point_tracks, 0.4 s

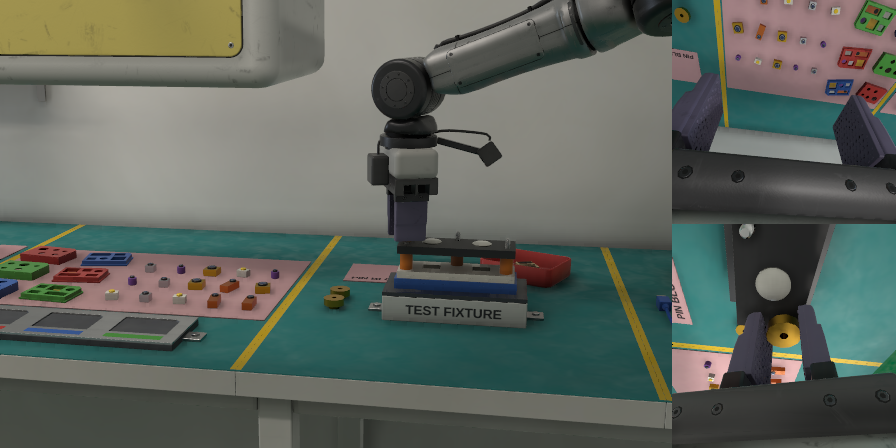R 88 5 1138, 0 97 22, 16 22 -96, 25. L -196 -186 1147, 0 98 22, -98 -4 18, 94. Base. Camera 369, 0 -97 -22
0: (407.4, 130.7, 1.111)
1: (401.4, 223.0, 1.159)
2: (409.8, 231.1, 1.116)
10: (175.4, -24.3, 1.121)
11: (136.1, 74.2, 1.157)
12: (222.8, 75.3, 1.137)
base: (0.000, 0.000, 0.000)

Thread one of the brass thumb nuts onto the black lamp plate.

0: (408.2, 130.8, 1.111)
1: (411.5, 225.7, 1.145)
2: (401.1, 228.3, 1.131)
10: (175.7, -24.1, 1.121)
11: (136.4, 74.3, 1.158)
12: (223.1, 75.4, 1.138)
